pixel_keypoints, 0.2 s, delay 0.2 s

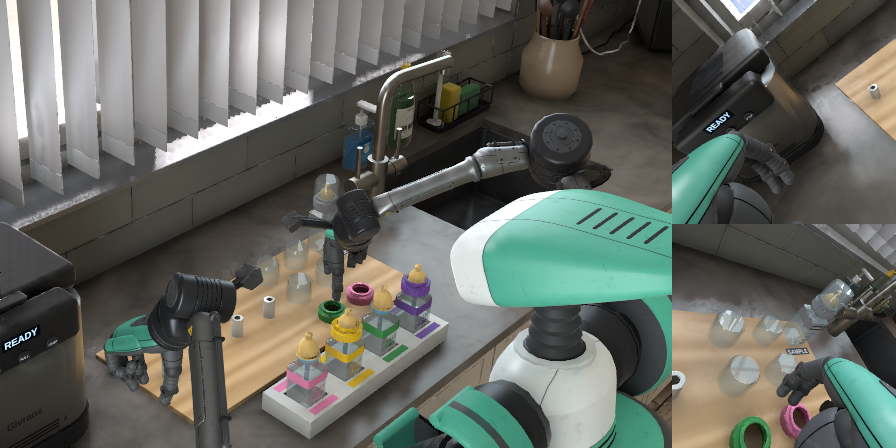R -2 97 1882, -7 85 52, -7 -53 85, 62, tips 14 8 124, 24 85 125, 7 85 125, -10 41 66, -21 39 59. L -235 207 1397, -6 86 51, 77 37 -52, 34, tips 15 -22 124, 23 -71 125, 6 -71 125, -10 -40 66, -22 -39 59. Base. Camera 1131, 7 -86 -51

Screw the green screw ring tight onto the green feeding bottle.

R502514507498623506495579508t500500500i500500500m500500500r500500500l500500500 L314626500t500501500i500500500m500500500r500500500l500500500 B500500500
